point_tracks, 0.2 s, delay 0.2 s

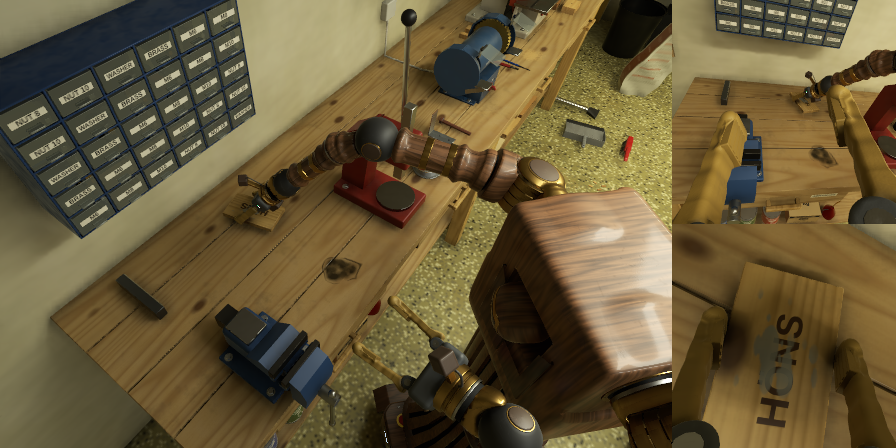R -256 -50 1253, -62 27 74, 38 -72 59, 89. L 66 154 628, -69 -48 54, 62 -78 9, 69. Camera 977, 1 -63 -78
0: (268.7, 192.9, 1.165)
1: (238.5, 219.3, 1.221)
2: (257.1, 193.5, 1.285)
10: (447.4, 383.5, 0.563)
11: (398.0, 303.2, 0.632)
12: (361.0, 352.0, 0.624)

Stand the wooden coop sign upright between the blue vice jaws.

0: (275.5, 186.2, 1.094)
1: (245.8, 220.5, 1.136)
2: (259.0, 198.7, 1.204)
10: (431.1, 336.2, 0.629)
11: (372.7, 286.2, 0.697)
12: (359.7, 316.9, 0.697)
